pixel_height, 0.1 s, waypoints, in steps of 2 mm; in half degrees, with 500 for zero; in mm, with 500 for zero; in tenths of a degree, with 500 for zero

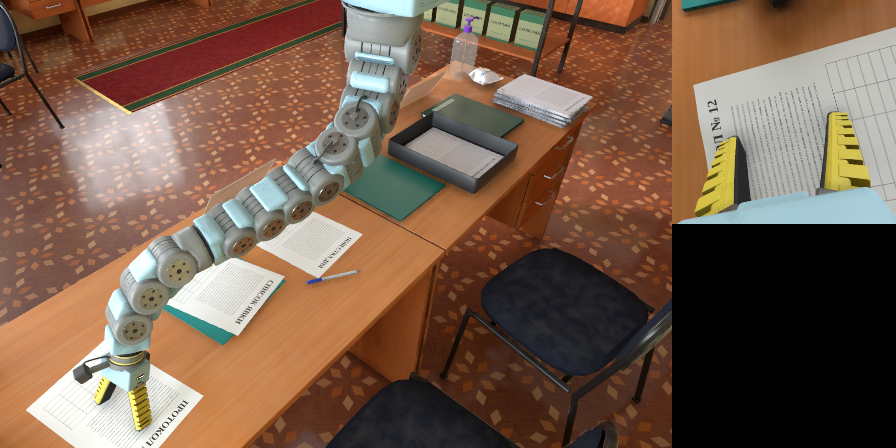R -443 951 518, -21 91 -36, -87 0 50, 88. Base. Camera 1712, -1 65 76, 100 1 0

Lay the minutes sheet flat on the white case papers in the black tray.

R122414378500499500499 B500500500
